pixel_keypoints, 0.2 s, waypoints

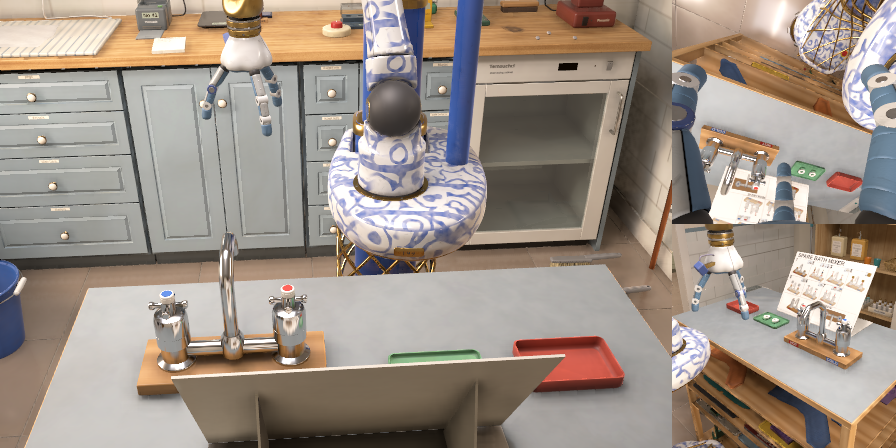R -159 -206 1315, 1 86 51, 100 2 -5, 142, tips 0 -82 147, 71 41 147, -71 41 147. Base. Camera 1616, -1 -86 -51

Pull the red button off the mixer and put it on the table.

R408239501370334501456335501 B497473519
